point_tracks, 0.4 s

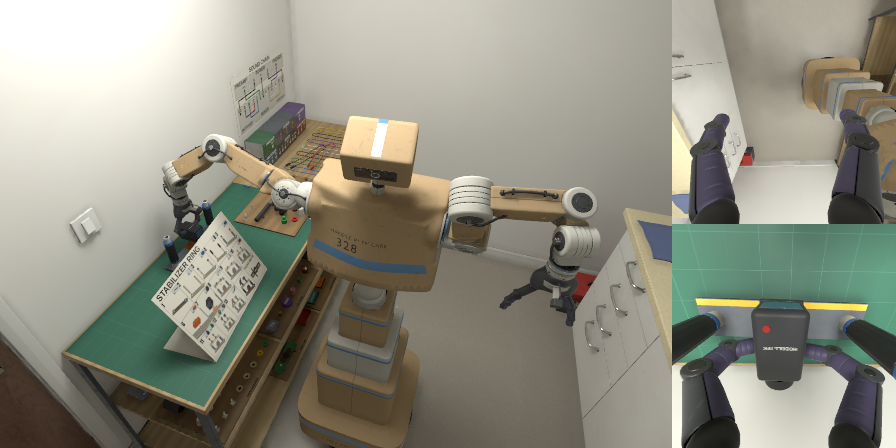R -588 27 1604, -1 76 65, -37 60 -71, 46, tips 0 -36 134, 0 27 128. L 484 214 959, -1 76 65, -94 -22 25, 126, tips 0 75 146, 0 -74 147. Base. Camera 1164, 1 -76 -65
0: (181.9, 206.1, 1.526)
1: (194.2, 224.7, 1.627)
2: (183.9, 234.7, 1.580)
3: (0.000, -0.036, 0.134)
4: (0.000, 0.027, 0.128)
10: (554.0, 278.5, 0.881)
11: (504.1, 303.8, 0.977)
12: (568.9, 320.4, 0.941)
13: (0.000, 0.075, 0.146)
14: (0.000, -0.074, 0.147)
base: (0.000, 0.000, 0.000)

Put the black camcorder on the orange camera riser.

0: (182.2, 206.6, 1.528)
1: (193.2, 226.3, 1.624)
2: (185.2, 234.0, 1.588)
3: (0.000, -0.023, 0.131)
4: (0.000, 0.011, 0.122)
10: (554.0, 278.5, 0.882)
11: (504.1, 303.8, 0.977)
12: (568.9, 320.3, 0.941)
